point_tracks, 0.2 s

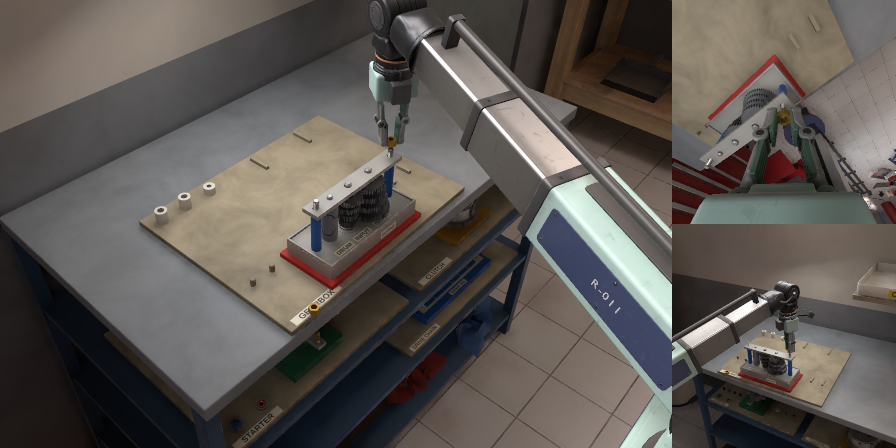R 96 -156 1147, 2 73 69, 98 -15 14, 16. Base. Camera 826, 1 -75 -66
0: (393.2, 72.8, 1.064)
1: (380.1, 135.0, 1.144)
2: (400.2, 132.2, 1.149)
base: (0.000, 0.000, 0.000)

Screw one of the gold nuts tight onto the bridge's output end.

0: (393.2, 76.4, 1.070)
1: (382.6, 137.7, 1.150)
2: (397.8, 135.6, 1.154)
